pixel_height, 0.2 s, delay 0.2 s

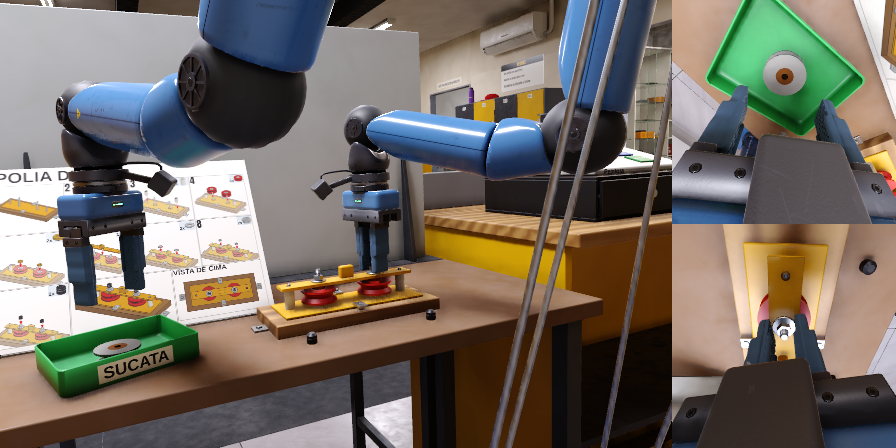R 54 166 816, 1 100 0, 59 0 -81, 22. L -298 142 625, 0 100 0, 37 0 93, 70. Base. Camera 245, -1 12 99, 100 5 0

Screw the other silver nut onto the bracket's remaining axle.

R372262079500394500500 B500500500
